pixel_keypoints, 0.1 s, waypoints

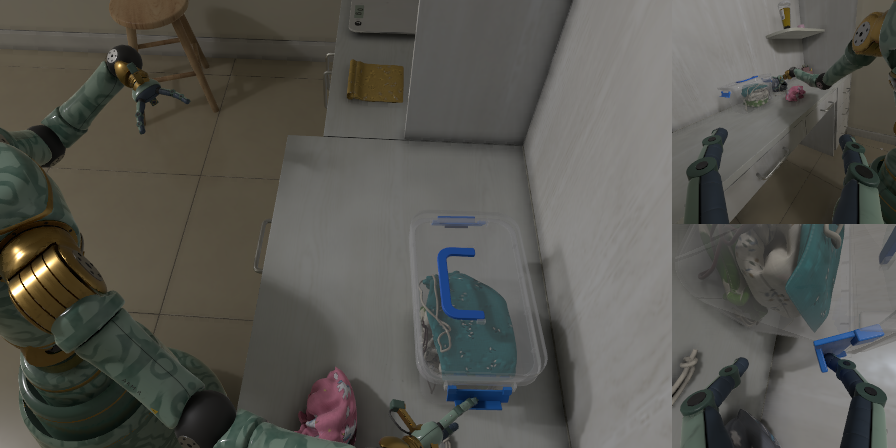R 180 273 828, 78 -24 58, 25 -73 -64, 58, tips 0 -33 96, 0 35 96. L -321 -204 1085, 58 69 -43, -80 59 -14, 83, tips 0 50 96, 0 -49 97. Camera 915, -1 -60 -80

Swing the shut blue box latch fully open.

R566843492615803491635763495t500500500i500496501 L301281500305358500351312500
